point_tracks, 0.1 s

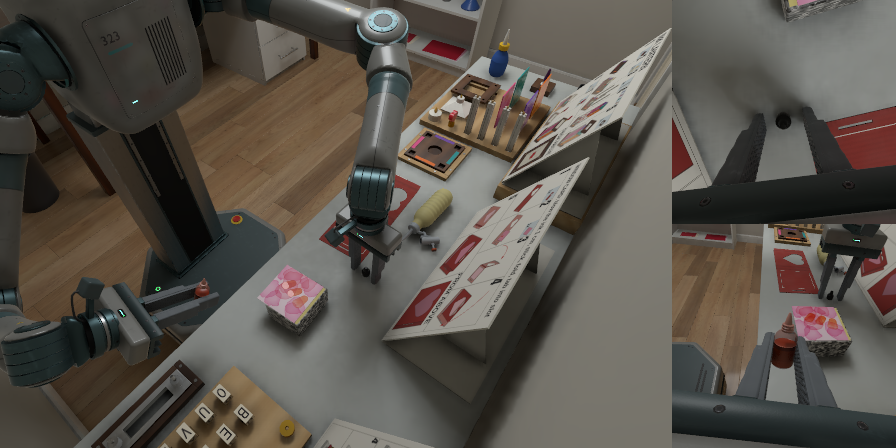R -237 128 742, 63 -18 76, 70 55 -46, 24. L 66 102 898, 3 63 78, -75 -50 43, 46. Base. Camera 778, -2 -63 -78
0: (139.8, 316.3, 0.652)
1: (198.6, 285.9, 0.752)
2: (211.9, 301.0, 0.732)
10: (366.7, 236.7, 0.804)
11: (353.3, 261.3, 0.912)
12: (376.6, 277.7, 0.884)
base: (0.000, 0.000, 0.000)

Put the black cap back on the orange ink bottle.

0: (139.8, 316.4, 0.652)
1: (198.8, 286.2, 0.752)
2: (211.7, 300.7, 0.733)
10: (367.1, 236.7, 0.804)
11: (354.5, 261.8, 0.911)
12: (376.0, 277.0, 0.885)
